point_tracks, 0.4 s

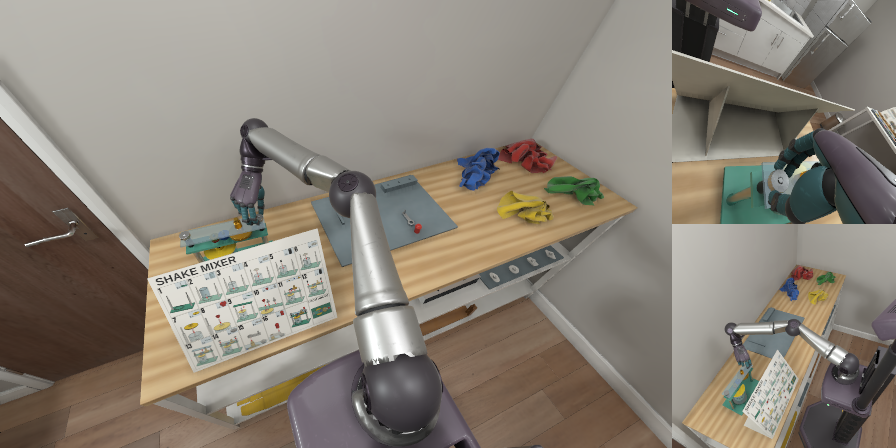R -234 -24 821, -1 65 76, -27 73 -63, 23, tips 15 29 125, 24 67 126, 7 67 126, -10 41 66, -22 39 59. Base. Camera 832, 0 -66 -75
0: (247.6, 184.7, 0.730)
1: (260.1, 209.9, 0.835)
2: (253.7, 220.2, 0.808)
3: (0.015, 0.029, 0.125)
4: (0.024, 0.067, 0.126)
5: (0.007, 0.067, 0.126)
6: (-0.010, 0.041, 0.066)
7: (-0.022, 0.039, 0.059)
base: (0.000, 0.000, 0.000)

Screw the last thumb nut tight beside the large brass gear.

0: (248.3, 185.2, 0.730)
1: (261.9, 214.4, 0.823)
2: (253.5, 216.9, 0.817)
3: (0.017, 0.043, 0.120)
4: (0.023, 0.056, 0.124)
5: (0.006, 0.059, 0.123)
6: (-0.010, 0.041, 0.063)
7: (-0.021, 0.039, 0.056)
